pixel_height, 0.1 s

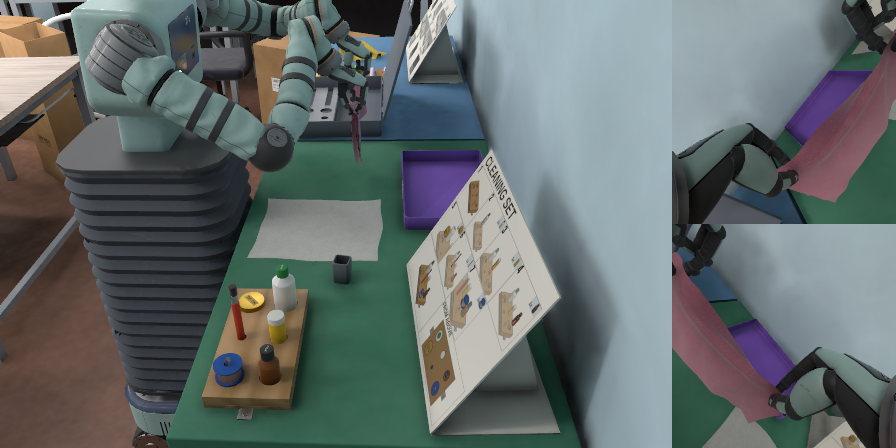R 19 532 1293, 0 100 0, 100 0 1, 0, tips 13 32 104, 14 44 104, 6 38 53. L 35 532 1489, -1 100 0, -98 -1 18, 0, tips 12 -32 103, 15 -45 104, 5 -38 53. Base. Camera 763, -2 54 84, 100 4 0

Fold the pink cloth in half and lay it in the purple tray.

R354118212t501507498i501494498m500500500 L358087211500500500500t502495498i501505498m500500500 B500500500
